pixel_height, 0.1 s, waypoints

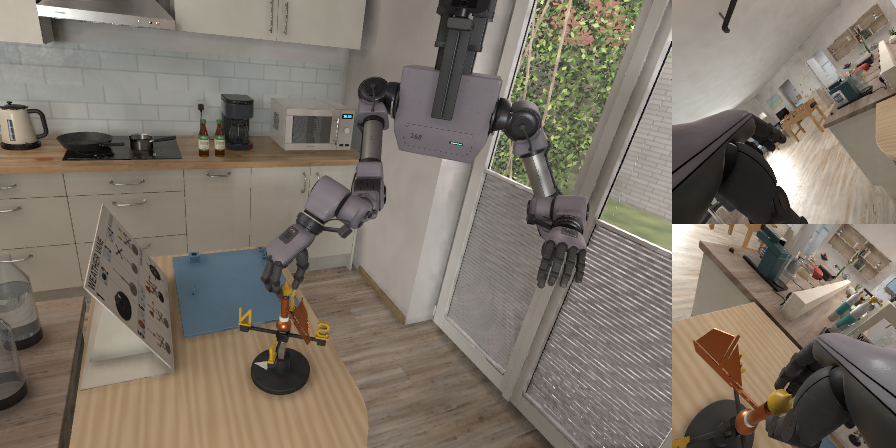R -54 518 760, 0 100 1, -78 1 -62, 28, tips 15 25 124, 22 68 126, 5 68 125, -12 41 57, -27 39 53. L 500 434 750, -26 84 -47, 43 54 72, 96, tips 15 12 123, 26 -105 124, 5 -106 125, -16 -106 122, -40 -102 103. Base. Camera 765, 5 42 91, 99 -11 0

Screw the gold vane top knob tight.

R285287248499421499501t500500500i500501500m500499500r500499507l500499505 L543280331500499499500 B500500500
